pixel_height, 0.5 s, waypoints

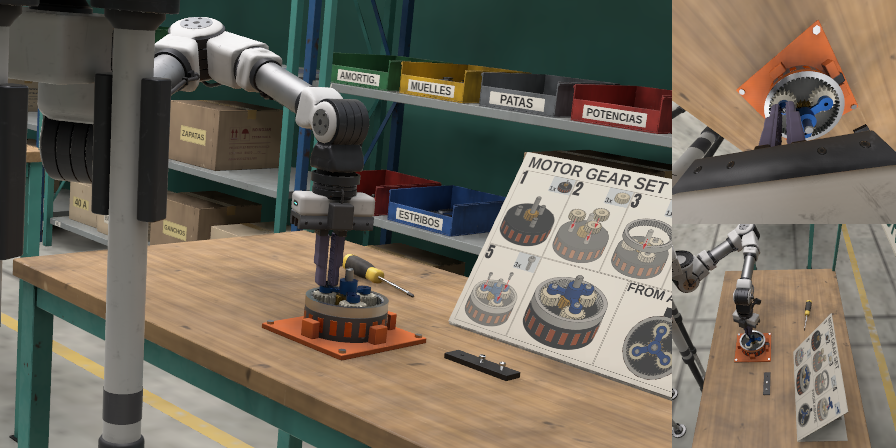R 20 381 1572, 0 100 0, 94 0 33, 8. Base. Camera 464, 2 19 98, 100 -9 0

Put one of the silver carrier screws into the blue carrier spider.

R327273088500500499492 B500500500
